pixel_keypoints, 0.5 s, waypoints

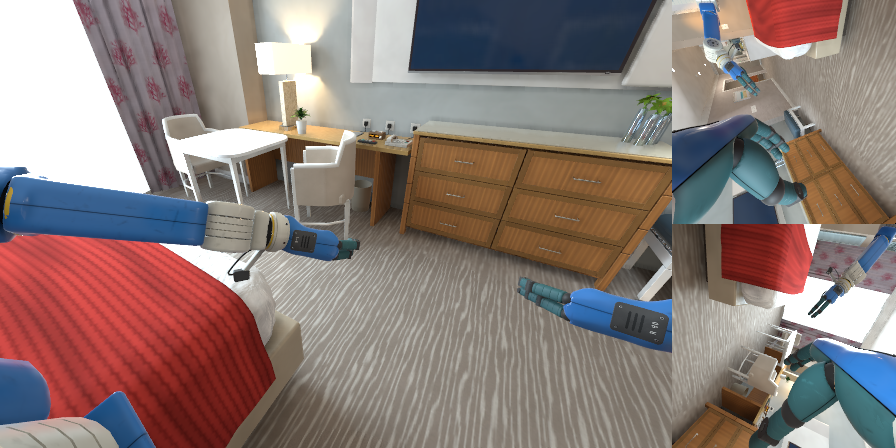R 367 118 414, 33 0 95, -93 -20 32, 96, tips 15 -12 123, 21 106 124, 4 106 125. L -4 41 543, 32 0 95, -93 -20 32, 50, tips 15 -14 125, 21 -80 126, 4 -79 125. Base. Head 22 31. Camera 576, 0 -85 -52

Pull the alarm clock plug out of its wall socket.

R781650505774625504686595504t500500500 L473535504482522503513533503t500500500i500500500m500499500 B603517491
